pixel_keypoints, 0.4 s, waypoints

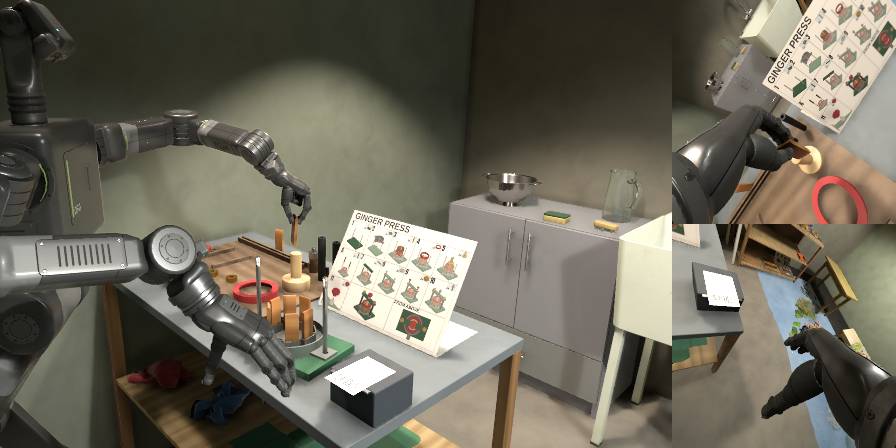R -130 227 799, -1 96 28, 100 2 -4, 96, tips 15 -12 123, 21 106 124, 4 106 125, -13 107 122, -28 104 102. L -110 -14 1468, -6 93 35, -94 7 -33, 3, tips 15 -38 124, 24 -56 125, 6 -56 125, -10 -43 56, -22 -41 51. Base. Camera 1434, 1 -96 -28

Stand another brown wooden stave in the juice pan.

R408618500t500500500 L469449393465519399471518397t502479492i498510496m500510495r500501500l501500500 B500500500
